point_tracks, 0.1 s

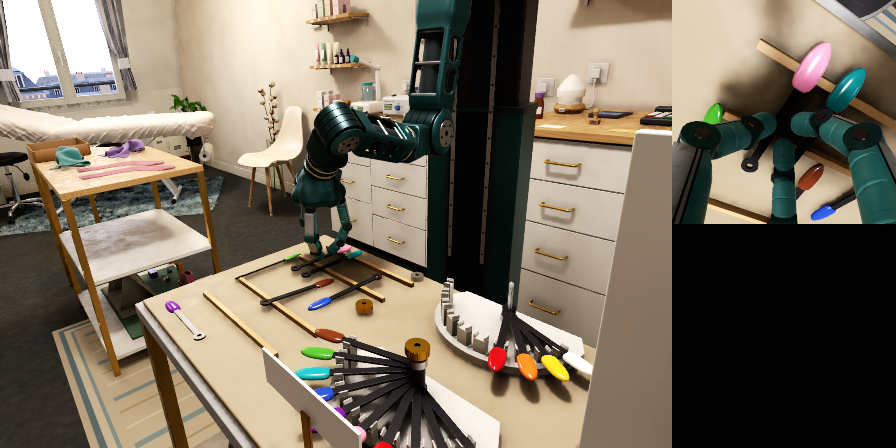R -25 46 822, 7 93 36, 63 24 -74, 15, tips 0 -16 152, 14 8 152, -14 8 152. Base. Camera 377, -6 -93 -35
0: (317.0, 186.9, 0.778)
1: (316.6, 244.7, 0.835)
2: (327.8, 250.0, 0.809)
3: (0.000, -0.016, 0.152)
4: (0.014, 0.008, 0.152)
5: (-0.014, 0.008, 0.152)
base: (0.000, 0.000, 0.000)

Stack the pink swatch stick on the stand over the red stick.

0: (317.4, 189.3, 0.781)
1: (316.8, 246.9, 0.837)
2: (327.9, 252.2, 0.811)
4: (0.013, 0.007, 0.152)
5: (-0.013, 0.007, 0.152)
